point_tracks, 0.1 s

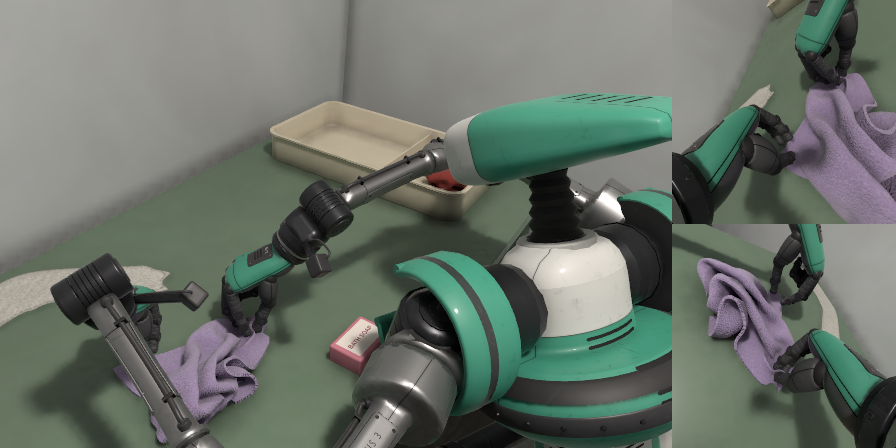R -130 152 934, -8 85 52, -99 0 -15, 0, tips 15 37 125, 23 52 126, 7 53 126, -10 42 56, -22 42 51. L -262 175 844, -6 84 54, 8 54 -84, 16, tips 15 -32 124, 24 -62 126, 6 -63 125, -10 -40 62, -22 -39 56. Base. Camera 644, 6 -85 -52
0: (249.3, 258.5, 0.873)
1: (255.4, 323.9, 0.936)
2: (242.1, 324.2, 0.933)
3: (0.015, 0.037, 0.125)
4: (0.023, 0.052, 0.126)
5: (0.007, 0.053, 0.126)
6: (-0.010, 0.042, 0.056)
7: (-0.022, 0.042, 0.051)
10: (133.4, 282.0, 0.779)
11: (140.7, 361.2, 0.829)
12: (145.4, 342.4, 0.859)
13: (0.015, -0.032, 0.124)
14: (0.024, -0.062, 0.126)
15: (0.006, -0.063, 0.125)
16: (-0.010, -0.040, 0.062)
17: (-0.022, -0.039, 0.056)
base: (0.000, 0.000, 0.000)

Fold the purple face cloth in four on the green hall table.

0: (249.0, 260.5, 0.874)
1: (255.3, 325.6, 0.937)
2: (241.9, 325.9, 0.934)
3: (0.017, 0.059, 0.117)
4: (0.021, 0.041, 0.122)
5: (0.006, 0.043, 0.121)
6: (-0.011, 0.043, 0.056)
7: (-0.021, 0.041, 0.052)
10: (131.8, 272.1, 0.772)
11: (138.2, 357.3, 0.814)
12: (145.3, 329.7, 0.858)
13: (0.015, -0.023, 0.124)
14: (0.023, -0.071, 0.126)
15: (0.006, -0.071, 0.125)
16: (-0.010, -0.040, 0.063)
17: (-0.021, -0.039, 0.058)
